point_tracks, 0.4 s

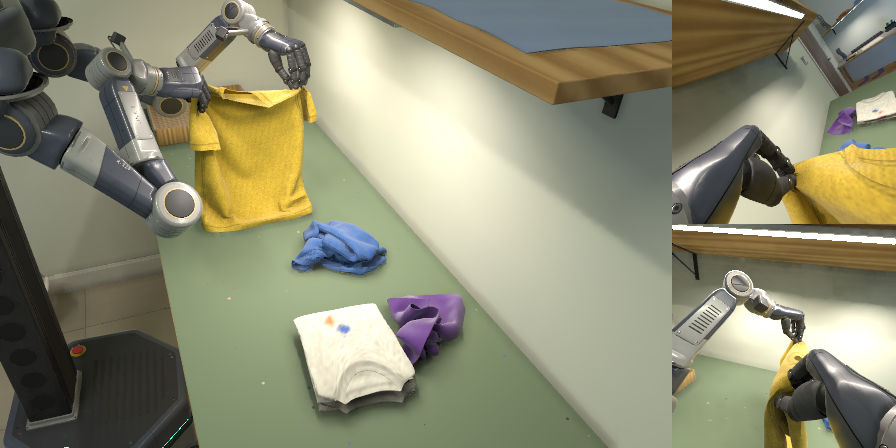R -324 -291 1245, 9 31 94, 91 -40 5, 0, tips 14 40 125, 22 50 126, 4 49 127, -13 47 122, -27 49 109. L -96 -341 1306, 36 89 27, -72 8 69, 0, tips 16 -33 124, 21 -47 124, 6 -46 125, -12 -48 122, -27 -49 109. Base. Camera 1563, 1 -83 -56
0: (176.4, 67.1, 1.131)
1: (191.6, 99.3, 1.244)
2: (199.5, 95.9, 1.245)
3: (0.014, 0.040, 0.125)
4: (0.022, 0.050, 0.126)
5: (0.004, 0.049, 0.127)
6: (-0.013, 0.047, 0.122)
7: (-0.027, 0.049, 0.109)
10: (276.5, 34.2, 1.274)
11: (292.8, 84.0, 1.313)
12: (298.3, 81.9, 1.299)
13: (0.016, -0.033, 0.124)
14: (0.021, -0.047, 0.124)
15: (0.006, -0.046, 0.125)
16: (-0.012, -0.048, 0.122)
17: (-0.027, -0.049, 0.109)
base: (0.000, 0.000, 0.000)

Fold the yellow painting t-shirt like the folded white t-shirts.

0: (176.1, 78.3, 1.189)
1: (190.1, 109.2, 1.300)
2: (197.8, 106.2, 1.301)
3: (0.017, 0.064, 0.114)
4: (0.020, 0.036, 0.119)
5: (0.005, 0.040, 0.122)
7: (-0.027, 0.050, 0.109)
10: (273.9, 46.2, 1.327)
11: (287.2, 94.2, 1.372)
12: (292.6, 92.8, 1.358)
13: (0.020, -0.067, 0.108)
14: (0.019, -0.028, 0.115)
15: (0.005, -0.038, 0.120)
16: (-0.012, -0.047, 0.122)
